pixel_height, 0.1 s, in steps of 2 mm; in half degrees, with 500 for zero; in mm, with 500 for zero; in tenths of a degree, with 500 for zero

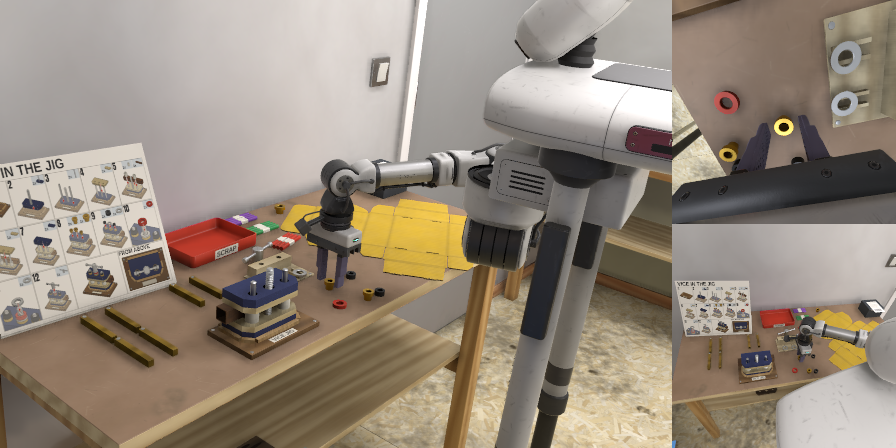R 48 700 1448, 0 100 0, -77 0 64, 38. Base. Camera 1547, 3 37 93, 100 -9 0

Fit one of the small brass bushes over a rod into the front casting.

R329277424500501500462
